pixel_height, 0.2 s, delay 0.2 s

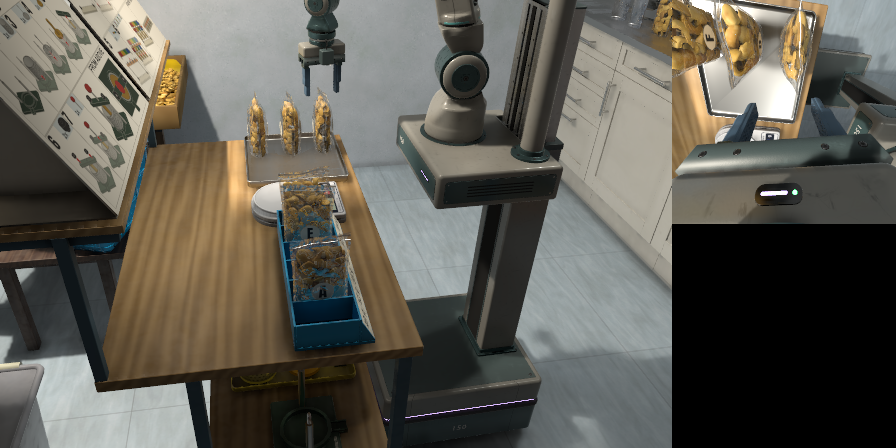R -30 546 1474, 0 100 0, 93 0 36, 70. Base. Camera 747, 1 55 84, 100 -1 0

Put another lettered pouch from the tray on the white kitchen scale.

R322081198501521500500 B500500500
